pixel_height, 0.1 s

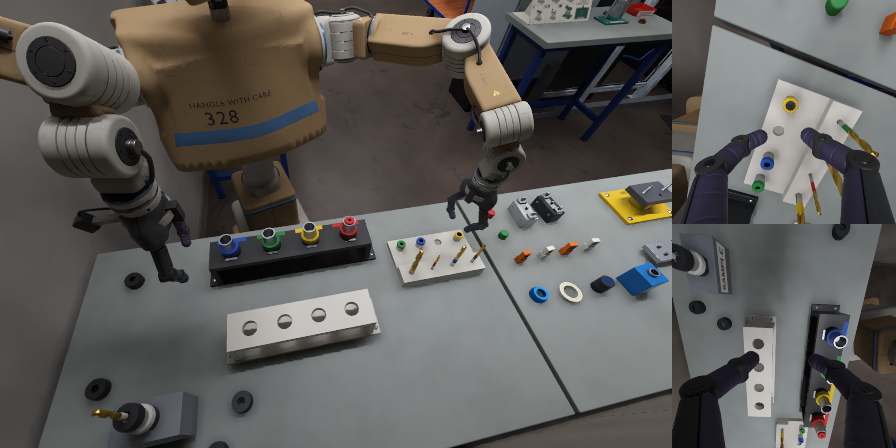R -249 447 253, 0 100 0, -21 0 98, 52, tips 0 -35 146, 0 34 146. L 347 636 480, -1 100 1, 56 1 -83, 35, tips 0 26 146, 0 -25 146. Base. Camera 738, 2 81 59, 100 -2 0

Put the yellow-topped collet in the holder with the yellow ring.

R182257291500500500501t500499500i500500500 L463225079500500499500t500500500i500501500 B500500500
